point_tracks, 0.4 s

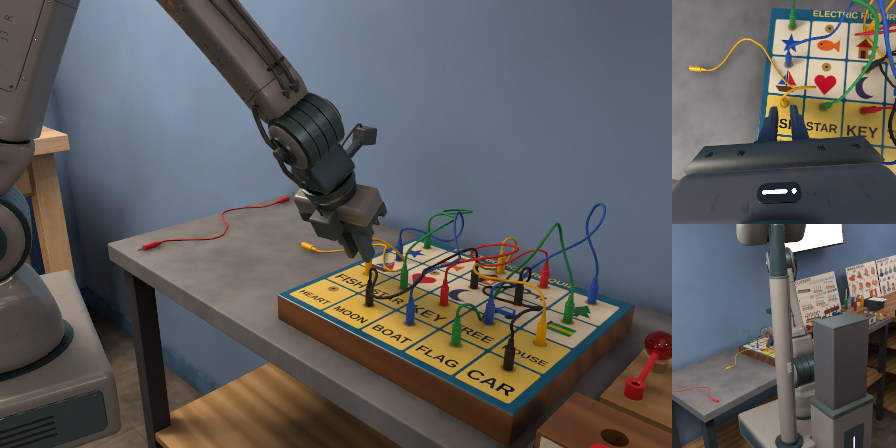R 34 38 825, 30 65 70, 82 20 -54, 16. Base. Camera 1222, 0 -94 -34
0: (332.7, 191.6, 0.741)
1: (348.0, 246.5, 0.834)
2: (369.3, 252.2, 0.815)
base: (0.000, 0.000, 0.000)

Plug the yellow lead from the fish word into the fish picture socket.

0: (339.4, 131.5, 0.725)
1: (343.6, 206.6, 0.804)
2: (365.7, 211.7, 0.784)
